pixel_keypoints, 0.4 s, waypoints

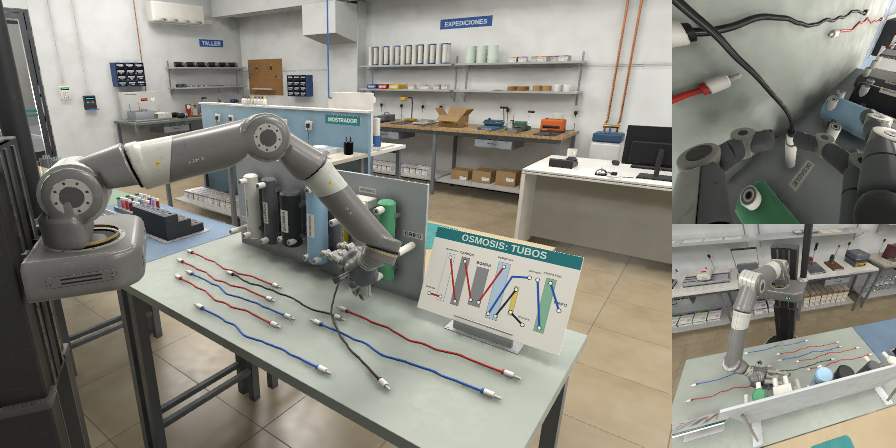R 38 166 1391, -27 38 88, -48 -85 22, 21, tips 0 -23 157, 30 105 171, 0 21 160, -30 104 172. Base. Camera 670, -1 -95 -31

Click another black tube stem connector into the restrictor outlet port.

R518572438522608436516585448t500499500i500518487m500501500r500519486 B500500500
